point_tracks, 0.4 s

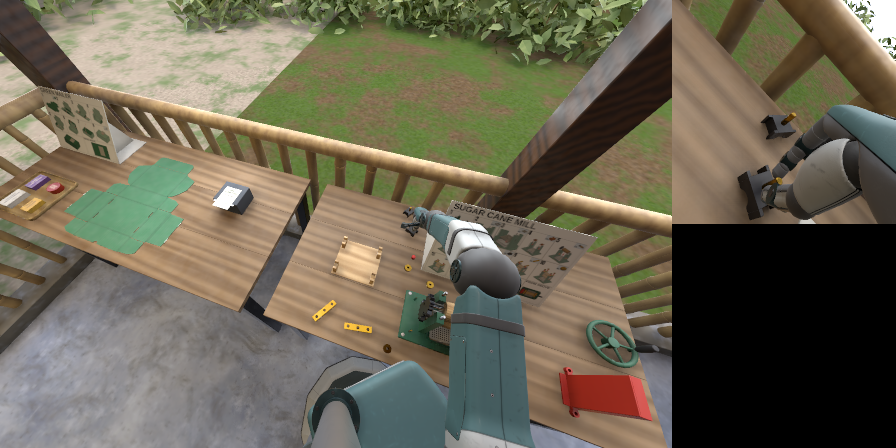R 326 10 969, 0 54 84, 23 -82 53, 2, tips 15 35 125, 16 59 125, 7 44 66. Base. Head 68 57. Camera 1628, 0 -54 -84
0: (422.0, 208.4, 0.869)
1: (412.8, 227.6, 0.964)
2: (413.1, 223.3, 0.975)
3: (0.015, 0.035, 0.125)
4: (0.016, 0.059, 0.125)
5: (0.007, 0.044, 0.066)
base: (0.000, 0.000, 0.000)
head: (1.193, 1.000)

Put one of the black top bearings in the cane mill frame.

0: (422.0, 208.4, 0.869)
1: (412.8, 228.4, 0.962)
2: (413.2, 222.6, 0.977)
3: (0.015, 0.028, 0.125)
4: (0.015, 0.065, 0.125)
5: (0.007, 0.042, 0.071)
